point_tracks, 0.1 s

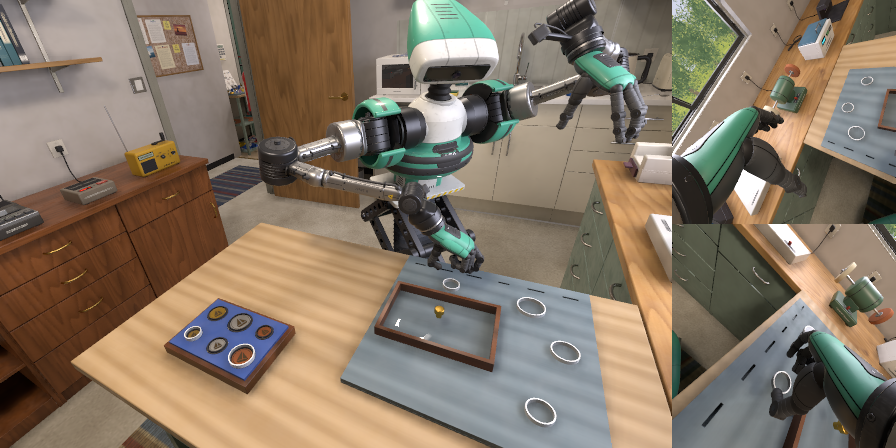R 283 112 807, 8 87 49, 96 7 -29, 36, tips 16 12 112, 15 82 113, 7 44 74, -10 40 66, -22 39 59. L 492 -183 649, 8 87 49, -40 -43 81, 96, tips 15 12 123, 21 -106 124, 4 -106 125, -13 -107 122, -28 -104 102. Base. Camera 564, -8 -87 -49
0: (457.8, 226.6, 0.747)
1: (440.6, 268.3, 0.815)
2: (465.3, 270.9, 0.799)
3: (0.016, 0.012, 0.112)
4: (0.015, 0.082, 0.113)
5: (0.007, 0.044, 0.074)
6: (-0.010, 0.040, 0.066)
7: (-0.022, 0.039, 0.059)
10: (609.9, 59.7, 0.590)
11: (561.3, 122.8, 0.697)
12: (622.3, 134.7, 0.602)
13: (0.015, 0.012, 0.123)
14: (0.021, -0.106, 0.124)
15: (0.004, -0.106, 0.125)
16: (-0.013, -0.107, 0.122)
17: (-0.028, -0.104, 0.102)
base: (0.000, 0.000, 0.000)

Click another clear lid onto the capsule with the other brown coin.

0: (457.9, 226.7, 0.742)
1: (440.5, 268.6, 0.809)
2: (465.4, 271.3, 0.793)
3: (0.015, 0.012, 0.112)
6: (-0.010, 0.041, 0.065)
7: (-0.021, 0.039, 0.059)
10: (609.9, 59.7, 0.590)
11: (561.4, 122.8, 0.696)
12: (622.4, 134.8, 0.602)
